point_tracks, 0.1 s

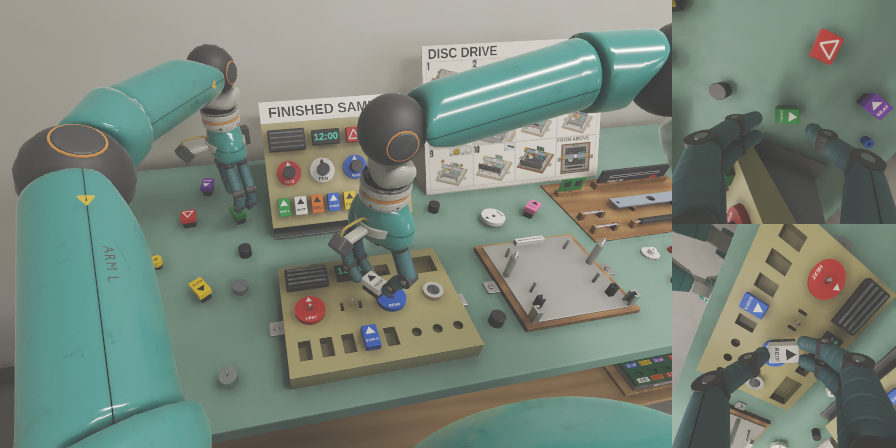R 55 77 556, -1 74 67, -73 -46 50, 29, tips 0 -24 145, 12 23 146, -12 23 147. L -189 -54 738, -1 75 66, -55 -56 62, 47, tips 0 32 145, 12 -32 147, -12 -31 147. Base. Camera 1319, 1 -74 -67
0: (381.1, 213.6, 0.475)
1: (387.4, 286.7, 0.543)
2: (360.5, 268.2, 0.568)
3: (0.000, -0.024, 0.145)
4: (0.012, 0.023, 0.146)
5: (-0.012, 0.023, 0.147)
10: (223.9, 137.7, 0.659)
11: (228.5, 185.5, 0.759)
12: (242.2, 203.6, 0.718)
13: (0.000, 0.032, 0.145)
14: (0.012, -0.032, 0.147)
15: (-0.012, -0.031, 0.147)
base: (0.000, 0.000, 0.000)

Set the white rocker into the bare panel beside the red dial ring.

0: (348.6, 240.4, 0.442)
1: (350.7, 314.0, 0.511)
2: (339.8, 294.4, 0.535)
3: (0.000, -0.015, 0.143)
4: (0.012, 0.014, 0.143)
5: (-0.012, 0.016, 0.145)
10: (224.0, 142.1, 0.667)
11: (228.2, 188.3, 0.768)
12: (242.1, 206.7, 0.727)
13: (0.000, 0.033, 0.145)
14: (0.012, -0.031, 0.147)
15: (-0.012, -0.032, 0.147)
